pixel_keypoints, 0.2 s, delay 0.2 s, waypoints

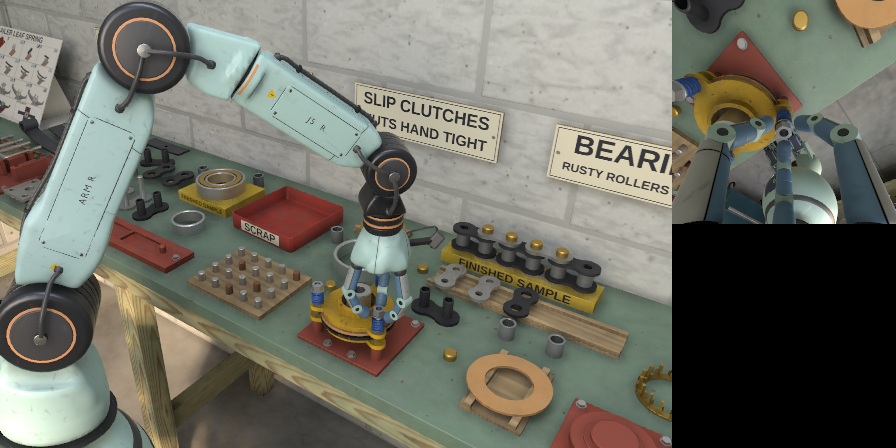R 68 134 970, -1 87 49, -26 47 -84, 27, tips 0 -21 147, 19 11 147, -19 11 146. Base. Camera 707, 0 -87 -49

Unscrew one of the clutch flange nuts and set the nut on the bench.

R545528499548616490534629510t500509500i493496500m505497501
